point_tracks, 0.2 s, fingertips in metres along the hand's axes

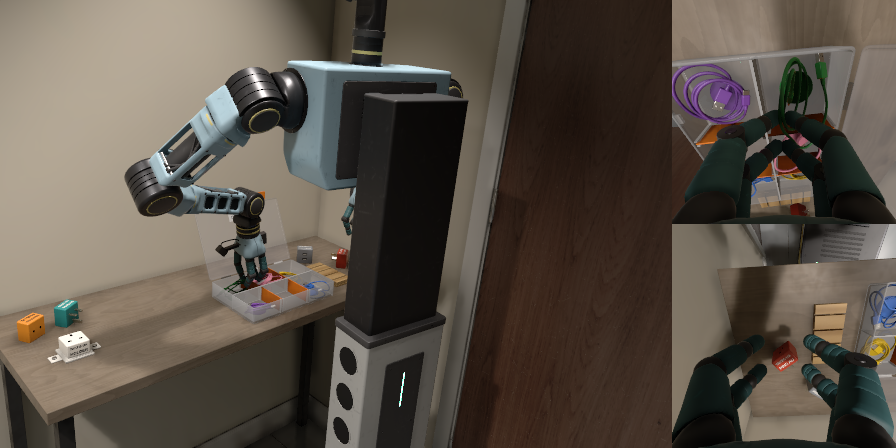R 73 21 1703, -8 94 32, -74 16 -65, 40, tips 19 -28 131, 19 28 131, -19 28 131, -19 -28 131. L -223 142 1507, -2 88 47, -62 -38 68, 0, tips 18 7 133, 19 -9 133, -19 -8 131, -19 4 131. Base. Camera 1465, 8 -94 -33
0: (363.4, 191.3, 1.664)
1: (366.5, 228.4, 1.722)
2: (352.2, 231.8, 1.683)
3 thumb: (0.019, -0.028, 0.131)
4 index: (0.019, 0.028, 0.131)
5 middle: (-0.019, 0.028, 0.131)
6 ring: (-0.019, -0.028, 0.131)
10: (247.8, 237.3, 1.450)
11: (248.3, 275.3, 1.514)
12: (252.3, 278.7, 1.500)
13 thumb: (0.018, 0.007, 0.133)
14 index: (0.019, -0.009, 0.133)
15 middle: (-0.019, -0.008, 0.131)
16 ring: (-0.019, 0.004, 0.131)
base: (0.000, 0.000, 0.000)

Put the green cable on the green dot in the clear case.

0: (363.4, 191.3, 1.664)
1: (366.5, 228.4, 1.722)
2: (352.1, 231.8, 1.683)
4 index: (0.019, 0.028, 0.132)
10: (248.8, 238.0, 1.445)
11: (249.7, 276.3, 1.508)
12: (253.8, 279.7, 1.494)
13 thumb: (0.019, 0.011, 0.131)
14 index: (0.019, -0.010, 0.131)
15 middle: (-0.019, -0.012, 0.130)
16 ring: (-0.019, 0.010, 0.130)
